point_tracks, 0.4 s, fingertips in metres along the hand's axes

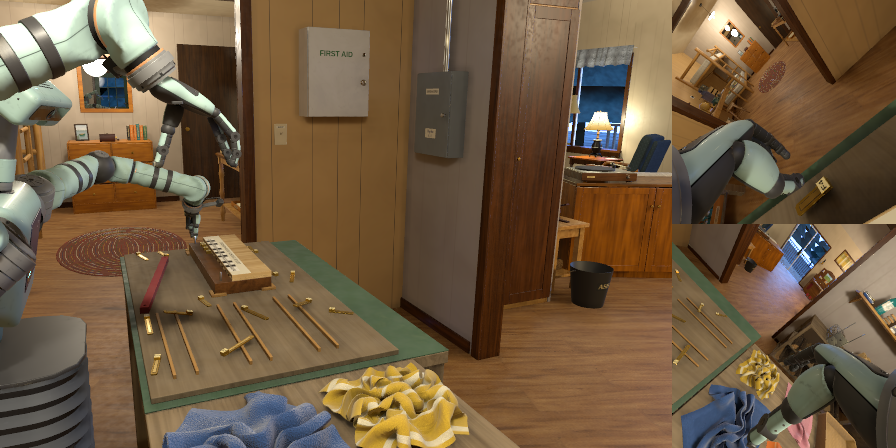R -196 -90 751, -2 97 23, 92 -8 39, 81, tips 13 -10 103, 18 89 104, 3 90 105. L -480 39 1809, -2 97 22, 50 20 -84, 14, tips 13 -20 104, 12 -58 106, 5 -37 62. Base. Camera 506, 1 -97 -23
0: (191.2, 69.7, 0.724)
1: (157.5, 159.9, 0.731)
2: (230.8, 157.8, 0.771)
3 thumb: (0.013, -0.010, 0.103)
4 index: (0.018, 0.089, 0.104)
5 middle: (0.003, 0.090, 0.105)
10: (190.9, 199.4, 1.782)
11: (193.9, 235.6, 1.794)
12: (191.1, 233.4, 1.823)
13 thumb: (0.013, -0.020, 0.104)
14 index: (0.012, -0.058, 0.106)
15 middle: (0.005, -0.037, 0.062)
base: (0.000, 0.000, 0.000)

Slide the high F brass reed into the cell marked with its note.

0: (190.8, 69.5, 0.723)
1: (157.0, 159.7, 0.731)
2: (230.4, 157.6, 0.770)
10: (192.4, 201.0, 1.777)
11: (195.4, 237.2, 1.790)
12: (192.7, 235.0, 1.818)
13 thumb: (0.012, -0.020, 0.104)
14 index: (0.013, -0.055, 0.105)
